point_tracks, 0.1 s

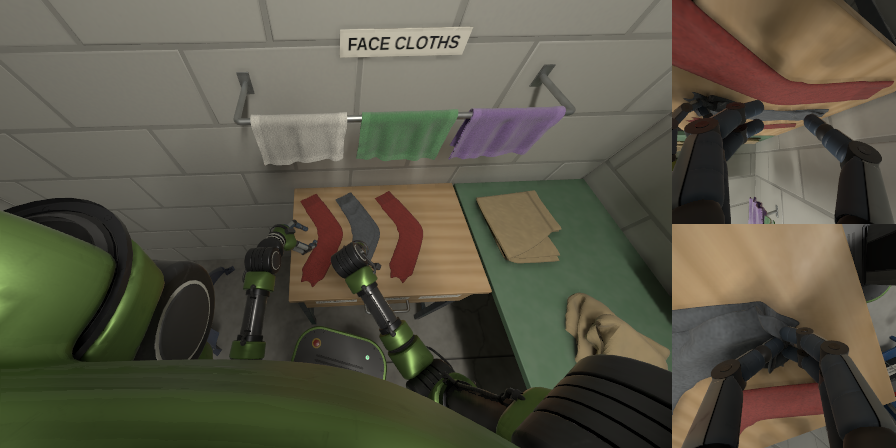R 61 159 849, -2 53 85, -43 76 -48, 0, tips 0 -8 145, 12 4 147, -12 4 147. L -99 44 845, 57 2 82, -44 -83 33, 44, tips 0 31 145, 12 -30 146, -12 -30 146. Base. Head 14 60. Camera 1637, 0 -50 -87
0: (355.1, 253.4, 0.747)
1: (353.3, 265.1, 0.854)
2: (351.0, 269.9, 0.844)
3: (0.000, -0.008, 0.145)
4: (0.012, 0.004, 0.147)
5: (-0.012, 0.004, 0.147)
10: (281.8, 236.3, 0.747)
11: (303.6, 227.9, 0.856)
12: (310.9, 243.1, 0.835)
13: (0.000, 0.031, 0.145)
14: (0.012, -0.030, 0.146)
15: (-0.012, -0.030, 0.146)
base: (0.000, 0.000, 0.000)
head: (0.243, 1.046)

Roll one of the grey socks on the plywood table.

0: (357.2, 248.0, 0.746)
1: (353.5, 263.9, 0.847)
2: (351.3, 268.4, 0.835)
3: (0.000, 0.017, 0.130)
4: (0.012, -0.017, 0.135)
5: (-0.012, -0.016, 0.135)
10: (281.8, 236.3, 0.747)
11: (303.6, 227.8, 0.856)
12: (311.0, 243.2, 0.835)
13: (0.000, 0.032, 0.145)
14: (0.012, -0.030, 0.147)
